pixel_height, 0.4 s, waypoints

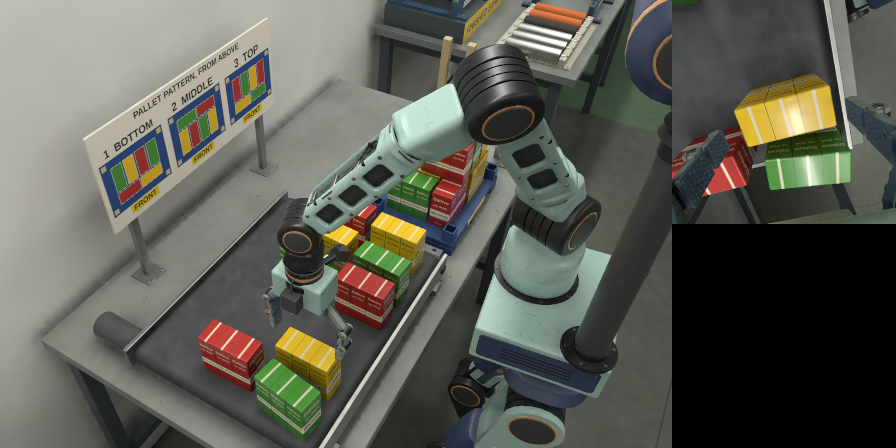R -49 932 682, 0 100 1, 86 0 -52, 128. Base. Camera 1065, 0 69 73, 100 0 0

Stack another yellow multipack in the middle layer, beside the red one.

R306338133500499500500 B500500500
